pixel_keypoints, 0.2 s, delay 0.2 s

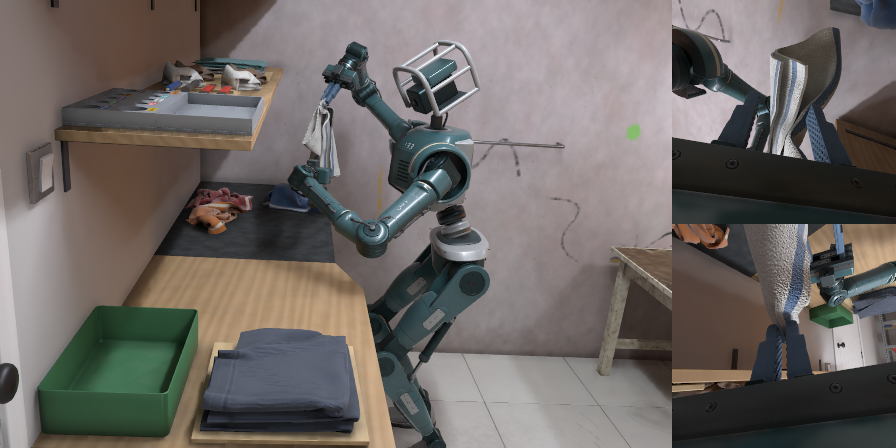R -32 -409 2093, -49 81 -31, 84 35 -41, 7. L -48 -170 2064, 27 -17 95, -96 -13 25, 49. Base. Camera 1516, 6 -95 -31

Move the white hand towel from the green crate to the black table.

R507273500487312499492314501 L467437522473422518493426515 B500500500
